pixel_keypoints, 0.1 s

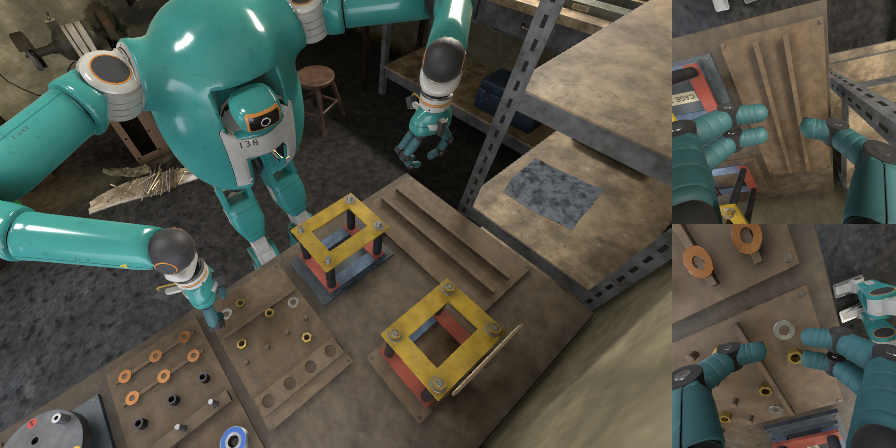R -254 183 710, 5 60 80, -30 -75 58, 29, tips 0 -24 129, 12 22 131, -12 23 131. L 201 -146 759, 5 61 79, 92 -34 20, 27, tips 0 23 129, 12 -22 130, -12 -22 130. Base. Camera 705, -5 -60 -80

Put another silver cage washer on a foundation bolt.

R366590514388644510385609515t500500500i500500500m500500500 L594339500t500500501i500500500m500500500
